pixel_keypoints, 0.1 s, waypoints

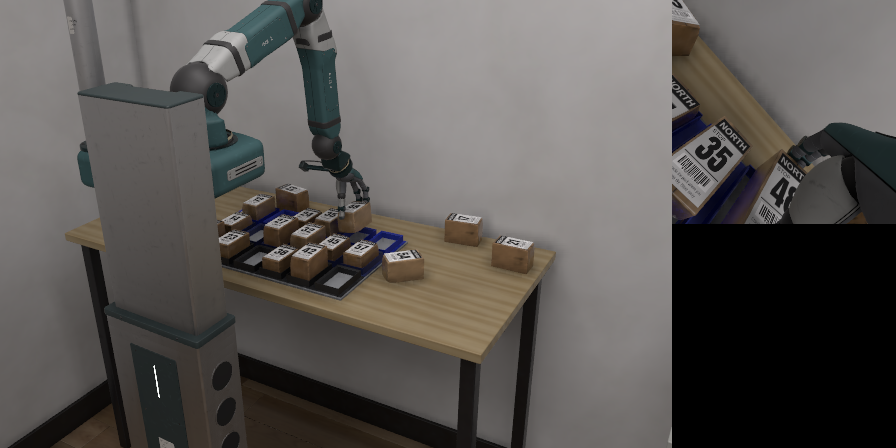R 45 -42 1945, 10 94 32, 53 -32 79, 93, tips 16 -8 124, 21 100 125, 4 100 125. Base. Camera 851, -3 -91 -40

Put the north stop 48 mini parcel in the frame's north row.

R511418501507489504524472499t499516503i500489502m500494500 B500500500
